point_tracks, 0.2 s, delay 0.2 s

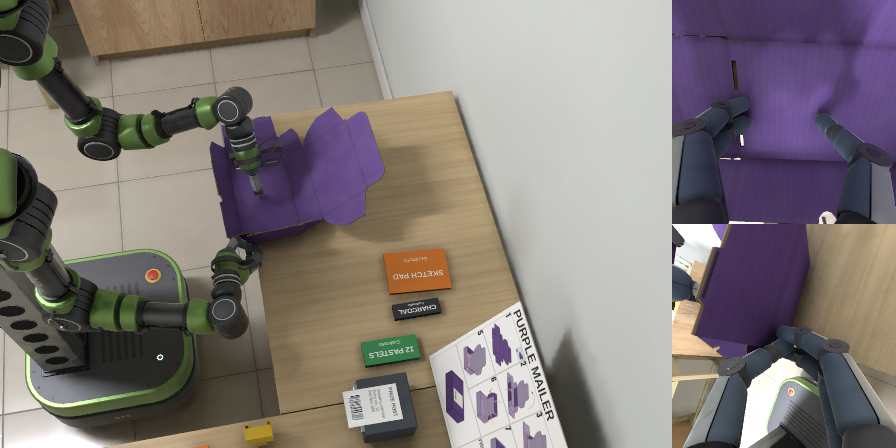R -199 56 1789, 29 -37 89, 53 83 17, 0, tips 0 2 139, 12 1 144, -12 0 144. L -195 -113 1915, 12 43 90, 19 88 -44, 73, tips 0 44 145, 12 -46 147, -12 -45 146. Base. Camera 2434, 2 -48 -88
0: (229.0, 268.3, 1.683)
1: (247.7, 243.3, 1.788)
2: (252.4, 250.4, 1.791)
3: (0.000, 0.002, 0.139)
4: (0.012, 0.001, 0.144)
5: (-0.012, 0.000, 0.144)
10: (246.8, 153.6, 1.807)
11: (260.0, 194.0, 1.894)
12: (254.6, 162.4, 1.935)
13: (0.000, 0.044, 0.145)
14: (0.012, -0.046, 0.147)
15: (-0.012, -0.045, 0.146)
base: (0.000, 0.000, 0.000)

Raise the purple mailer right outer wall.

0: (236.0, 248.0, 1.684)
1: (250.5, 227.8, 1.794)
2: (254.4, 235.3, 1.798)
3: (0.000, 0.013, 0.133)
4: (0.012, -0.010, 0.138)
5: (-0.012, -0.010, 0.138)
10: (246.2, 156.3, 1.818)
11: (258.5, 193.6, 1.909)
12: (254.1, 167.1, 1.943)
13: (0.000, 0.042, 0.146)
15: (-0.012, -0.034, 0.146)
